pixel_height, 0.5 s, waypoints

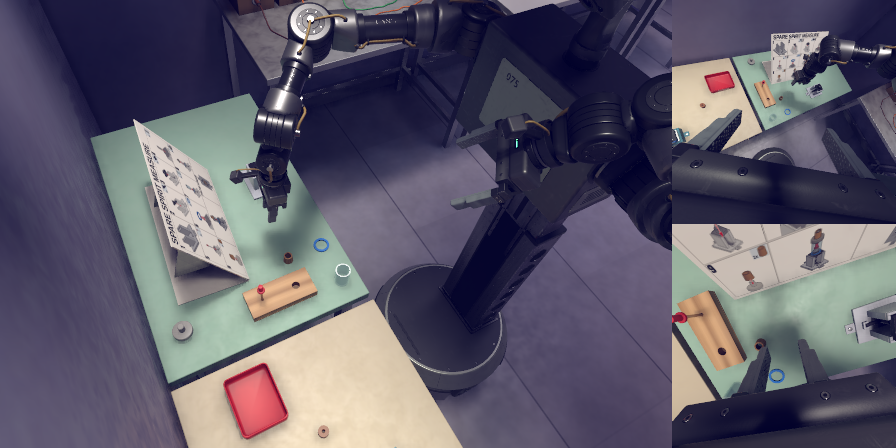R -114 1010 732, -10 99 -4, -35 0 94, 39. L 243 584 517, -64 73 23, 17 -16 97, 110. Base. Camera 1162, 5 82 57, 100 -6 0

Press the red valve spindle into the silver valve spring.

R270218153501498498500 L462170577 B500500500
